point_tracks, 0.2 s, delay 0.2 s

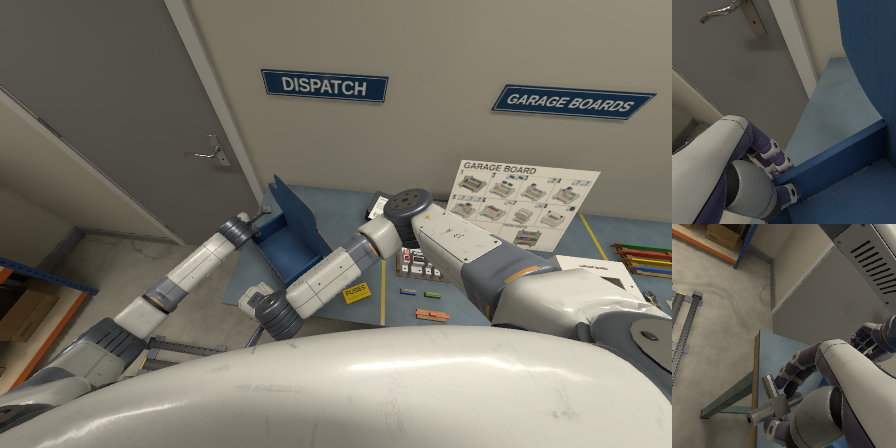R -200 241 607, 0 54 84, -84 -45 29, 30, tips 15 24 124, 23 69 125, 7 69 125, -10 42 56, -22 42 51. L -287 27 808, 16 42 89, 63 66 -42, 5, tips 15 -35 125, 20 -54 126, 5 -55 125, -13 -53 122, -28 -50 110. Base. Head -8 57. Camera 760, 0 -55 -84
0: (246.5, 300.7, 0.506)
1: (268.1, 317.1, 0.600)
2: (254.4, 306.8, 0.614)
3: (0.015, 0.024, 0.124)
4: (0.023, 0.069, 0.125)
5: (0.007, 0.069, 0.125)
6: (-0.010, 0.042, 0.056)
7: (-0.022, 0.042, 0.051)
10: (237.0, 215.6, 0.700)
11: (257.2, 232.8, 0.802)
12: (253.8, 228.2, 0.813)
13: (0.015, -0.035, 0.125)
14: (0.020, -0.054, 0.126)
15: (0.005, -0.055, 0.125)
16: (-0.013, -0.053, 0.122)
17: (-0.028, -0.050, 0.110)
base: (0.000, 0.000, 0.000)
head: (-0.131, 0.992)

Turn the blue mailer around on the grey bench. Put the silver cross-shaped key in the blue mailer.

0: (246.4, 300.7, 0.506)
1: (266.0, 315.6, 0.602)
2: (256.4, 308.4, 0.612)
3: (0.016, 0.039, 0.121)
4: (0.023, 0.062, 0.123)
5: (0.006, 0.062, 0.123)
7: (-0.021, 0.041, 0.052)
10: (229.5, 225.7, 0.680)
11: (250.3, 240.2, 0.786)
12: (246.5, 237.2, 0.793)
13: (0.016, -0.053, 0.118)
14: (0.020, -0.042, 0.122)
15: (0.004, -0.053, 0.124)
16: (-0.012, -0.049, 0.121)
head: (-0.129, 0.991)
